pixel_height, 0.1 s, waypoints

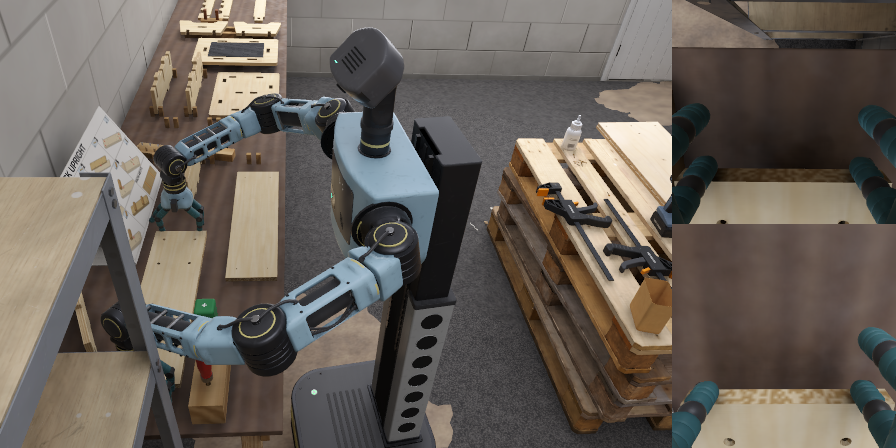R -393 1042 1202, 0 100 1, 100 0 6, 112, tips 19 -86 120, 19 52 131, -19 52 130, -19 -51 130. L -356 1042 655, 1 99 -11, -100 0 -6, 88, tips 19 52 131, 19 -52 131, -19 -52 131, -19 52 131. Base. Camera 1105, 3 65 76, 100 -5 0

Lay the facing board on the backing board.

R180221075499500500500t500500499i500500500m500498500r500502500 L143384075501500500501t500500500i500500500m500500501r500501501 B500500500
